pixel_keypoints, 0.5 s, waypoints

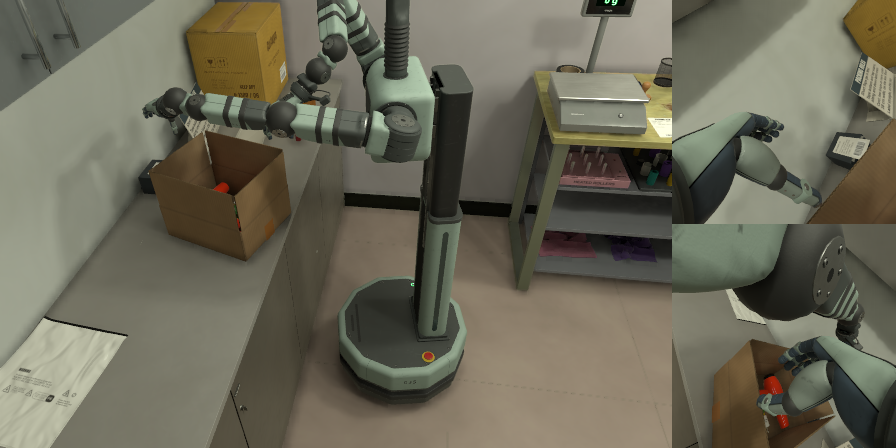R -155 -248 1425, -12 85 51, -93 8 -35, 48, tips 13 9 105, 17 70 106, 4 69 105, -11 70 102. L -513 -303 1526, -16 51 85, 74 63 -23, 81, tips 12 11 103, 18 -90 104, 3 -89 105, -11 -90 102. Base. Camera 1895, -4 -76 -64

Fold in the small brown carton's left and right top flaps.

R449333527459392527433393525t500500500i500500500m500500500r500500500 L328332525t500500500i500500500r500500500 B500500500
